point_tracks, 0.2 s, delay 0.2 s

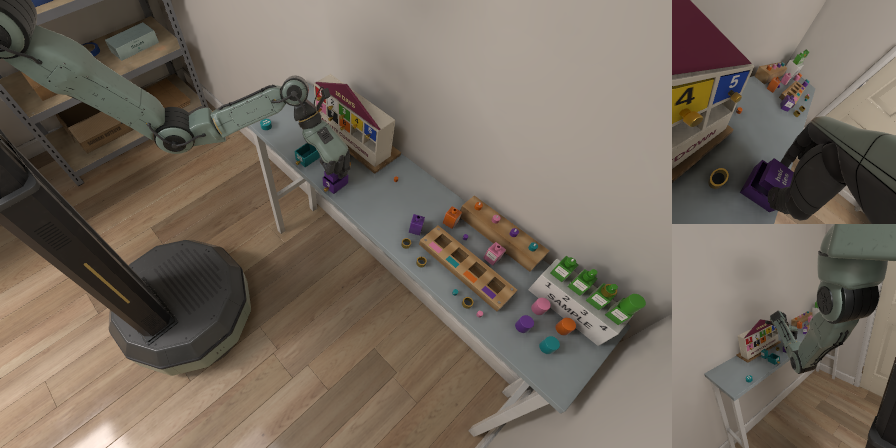R -4 -164 1228, 2 55 83, 69 60 -41, 20, tips 20 29 148, 20 82 150, 8 55 76, -14 51 67. Base. Camera 1008, -2 -55 -83
0: (332.5, 139.6, 1.128)
1: (329.1, 164.8, 1.236)
2: (338.2, 172.0, 1.220)
3: (0.020, 0.029, 0.148)
4: (0.020, 0.082, 0.150)
5: (0.008, 0.055, 0.076)
6: (-0.014, 0.051, 0.067)
base: (0.000, 0.000, 0.000)

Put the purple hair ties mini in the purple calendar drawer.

0: (333.7, 140.6, 1.136)
1: (331.9, 166.8, 1.241)
2: (337.6, 171.3, 1.231)
3: (0.021, 0.038, 0.146)
4: (0.021, 0.074, 0.148)
5: (0.008, 0.054, 0.076)
6: (-0.014, 0.051, 0.068)
